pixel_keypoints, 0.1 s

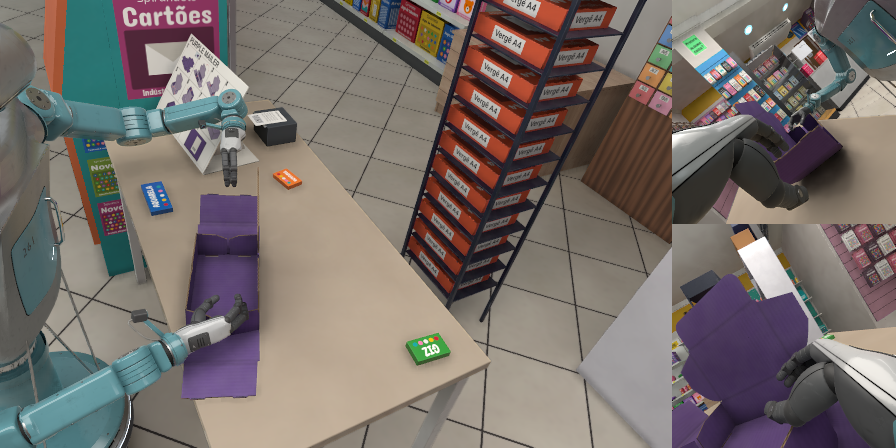R -233 162 1039, 14 -48 87, 99 3 -14, 33, tips 15 23 124, 21 71 125, 4 71 125. L -278 -115 1278, -2 98 19, -22 -19 96, 56, tips 15 -11 124, 21 -82 126, 4 -82 125. Base. Camera 897, 13 -76 -64

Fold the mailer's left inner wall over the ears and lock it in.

R368674511376614510402616509t493494499i500500500m498499500 L392368502393434504394439499t500501500i500500500m500500500 B500500500
